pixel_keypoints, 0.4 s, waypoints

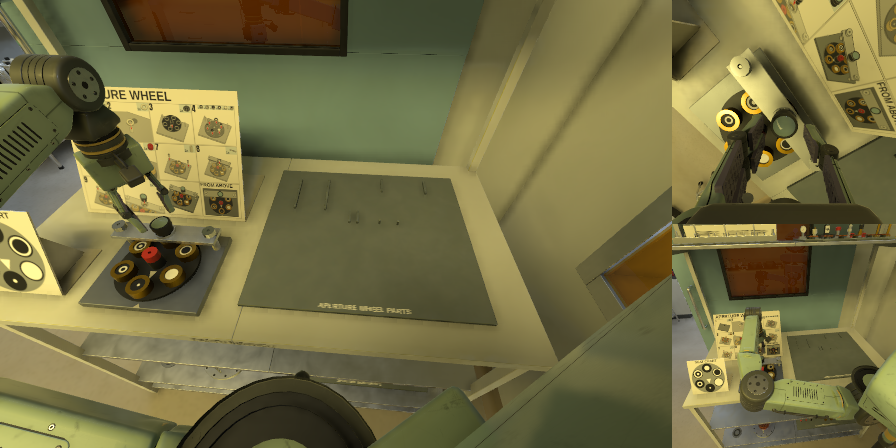R -371 -24 549, 0 67 74, 66 -56 51, 50. Base. Camera 1310, 0 -67 -74

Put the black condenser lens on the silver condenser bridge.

R239366332260480345313442376 B500500500
